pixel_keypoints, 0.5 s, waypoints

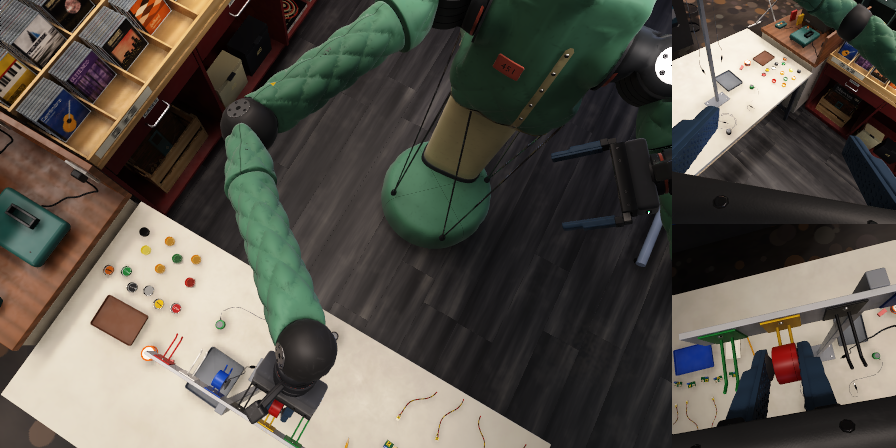R -102 324 799, -29 68 68, -86 -49 13, 24. L 380 -56 757, -85 16 51, -3 -97 25, 110. Camera 2290, 0 -26 -97

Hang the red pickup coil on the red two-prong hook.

R457724493451781494433763493 L812426500720395500732505500
